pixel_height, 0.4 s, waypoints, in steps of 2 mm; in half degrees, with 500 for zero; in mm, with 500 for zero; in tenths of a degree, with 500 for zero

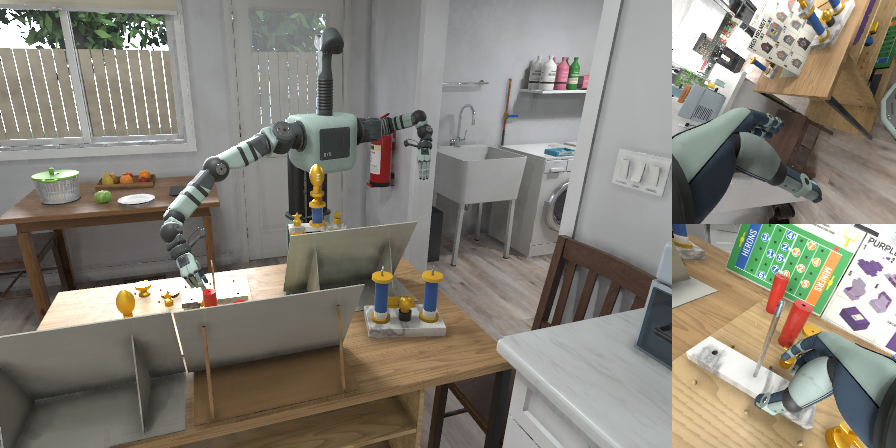R -412 659 1229, 44 89 12, 25 0 -97, 37, tips 13 5 105, 13 73 105, 5 36 63, -8 34 56. L 384 459 1902, 1 100 0, 12 0 99, 81, tips 13 10 103, 18 -89 104, 3 -90 105, -11 -90 102. Base. Camera 1507, 0 34 94, 100 -1 0

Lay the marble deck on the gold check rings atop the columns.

R205285420500498500501t500500500i500500500m499500500r500500500 L420174524 B500500500
